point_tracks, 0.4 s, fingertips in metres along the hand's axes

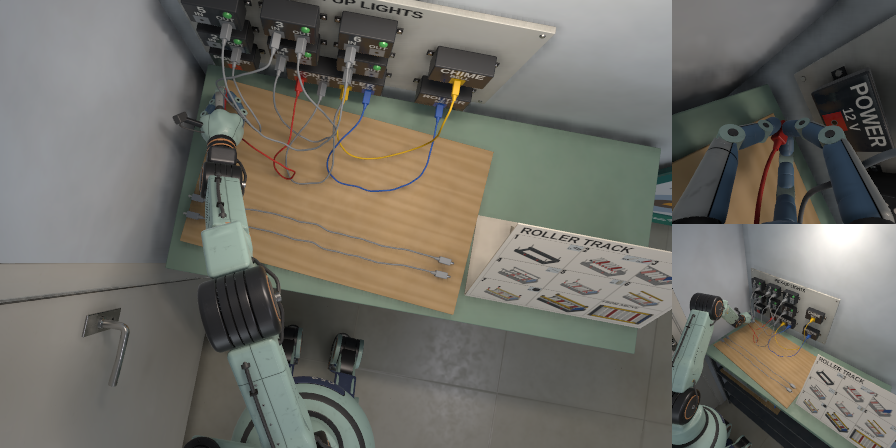R -254 -289 1100, -11 -82 56, 88 -34 -32, 8, tips 0 -13 147, 6 3 143, -12 10 146. Base. Camera 2015, 2 -8 -100
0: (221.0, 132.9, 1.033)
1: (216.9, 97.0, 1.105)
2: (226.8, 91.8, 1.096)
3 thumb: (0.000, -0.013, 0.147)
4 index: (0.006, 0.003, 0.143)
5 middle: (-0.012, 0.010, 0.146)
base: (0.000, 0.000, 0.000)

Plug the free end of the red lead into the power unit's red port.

0: (214.1, 135.2, 1.013)
1: (219.2, 91.1, 1.070)
2: (227.5, 89.7, 1.064)
3 thumb: (0.000, -0.003, 0.141)
4 index: (0.001, 0.000, 0.140)
5 middle: (-0.002, 0.001, 0.140)
